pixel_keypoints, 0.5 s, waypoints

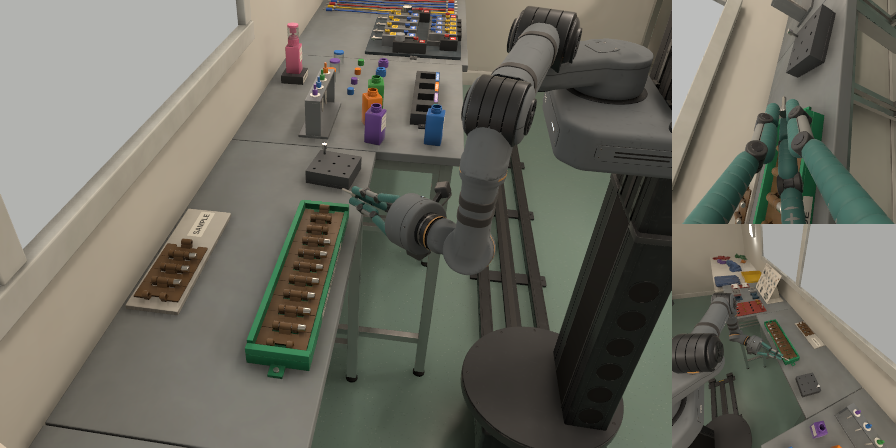R 46 -55 1174, -58 -32 75, 78 2 62, 10. Base. Camera 721, 0 -81 -59

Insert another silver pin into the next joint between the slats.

R588510519526495467528494468 B500500500
